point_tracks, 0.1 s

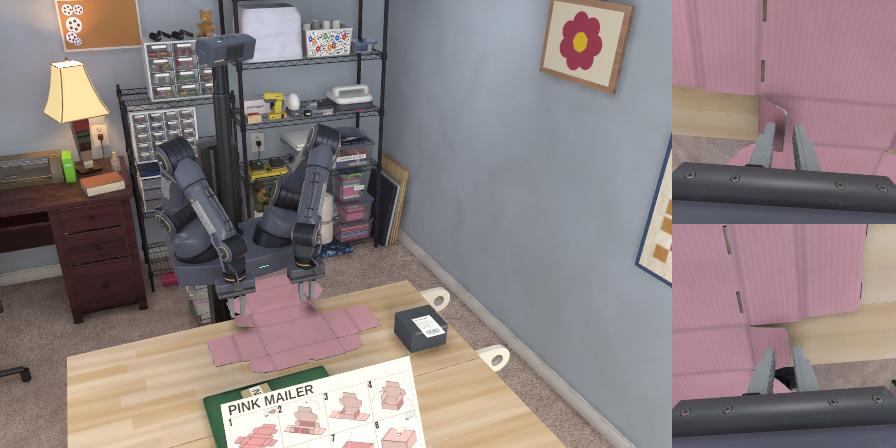R -300 268 1793, -1 89 46, -93 16 -34, 20. L -93 231 1870, -1 89 46, -93 17 -34, 20. Base. Camera 1120, 1 -89 -46
0: (233.8, 277.7, 1.738)
1: (243.1, 309.6, 1.800)
2: (230.0, 312.4, 1.786)
10: (305.0, 263.2, 1.815)
11: (299.6, 296.9, 1.863)
12: (311.6, 294.3, 1.877)
base: (0.000, 0.000, 0.000)

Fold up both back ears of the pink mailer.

0: (240.3, 280.4, 1.751)
1: (249.3, 312.0, 1.813)
2: (236.4, 314.9, 1.799)
10: (299.6, 268.4, 1.815)
11: (294.3, 302.0, 1.863)
12: (306.3, 299.3, 1.876)
